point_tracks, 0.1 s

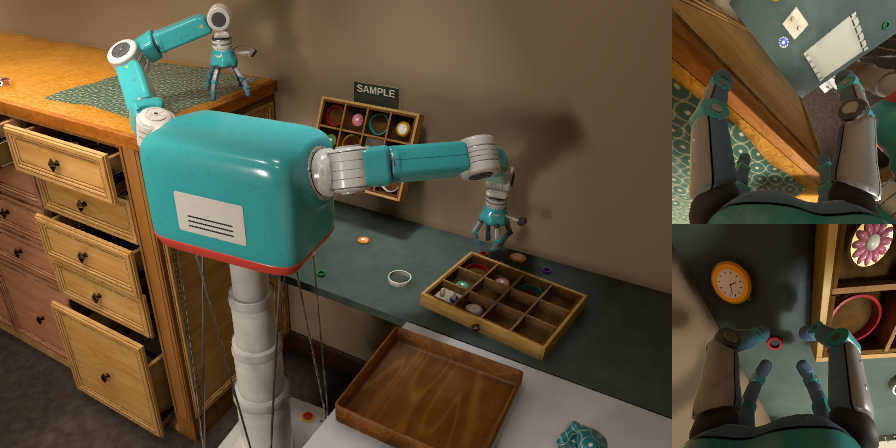R 461 55 1798, 0 87 50, -100 1 0, 46, tips 0 -30 123, 30 0 123, 0 30 123, -30 0 123. L -330 -407 1838, 2 87 50, 90 20 -38, 126, tips 0 73 123, 73 0 123, 0 -73 123, -73 0 123. Base. Camera 1021, -2 -87 -50
0: (494.9, 205.8, 1.739)
1: (500.9, 241.3, 1.799)
2: (478.6, 241.4, 1.798)
3: (0.000, -0.030, 0.123)
4: (0.030, 0.000, 0.123)
5: (0.000, 0.030, 0.123)
6: (-0.030, 0.000, 0.123)
10: (222.2, 49.2, 1.778)
11: (246.9, 91.9, 1.810)
12: (206.9, 86.4, 1.866)
13: (0.000, 0.073, 0.123)
14: (0.073, 0.000, 0.123)
15: (0.000, -0.073, 0.123)
16: (-0.073, 0.000, 0.123)
base: (0.000, 0.000, 0.000)

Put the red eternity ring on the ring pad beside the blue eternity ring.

0: (494.8, 208.5, 1.757)
1: (501.1, 243.5, 1.817)
2: (479.0, 243.8, 1.817)
10: (222.1, 49.3, 1.778)
11: (246.9, 92.0, 1.810)
12: (206.9, 86.4, 1.866)
